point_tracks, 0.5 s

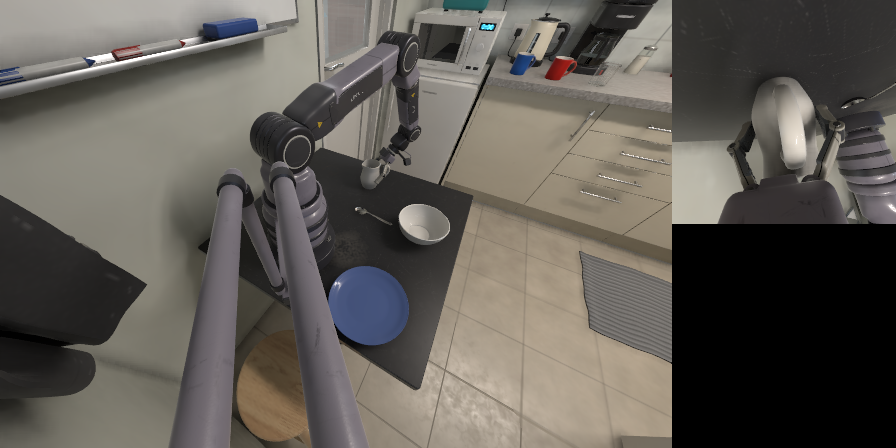R 137 -188 862, -60 69 41, 38 69 -62, 73. Camera 565, 0 -67 -75
0: (392.4, 148.5, 0.812)
1: (365.0, 167.6, 0.890)
2: (376.4, 181.2, 0.833)

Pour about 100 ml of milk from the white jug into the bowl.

0: (394.0, 145.3, 0.801)
1: (366.6, 165.7, 0.876)
2: (377.1, 177.8, 0.825)
